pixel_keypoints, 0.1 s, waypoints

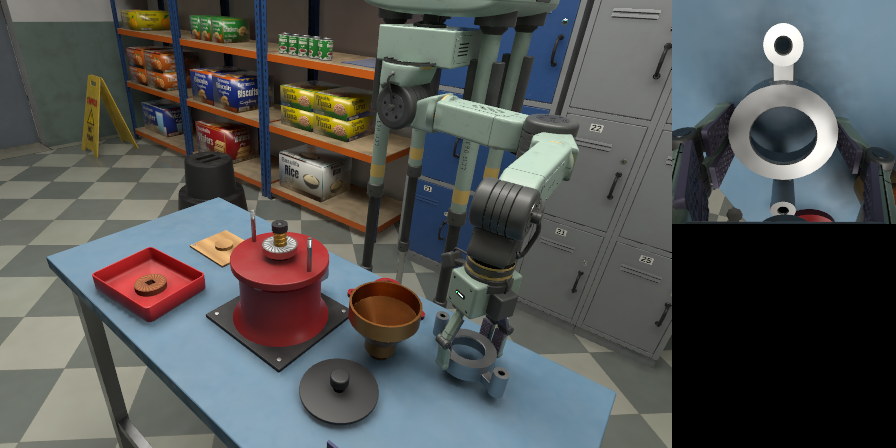R 204 196 657, -5 88 47, -90 16 -39, 82. Camera 512, 5 -88 -47

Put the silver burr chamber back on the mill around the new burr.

R653548459659638460611660464
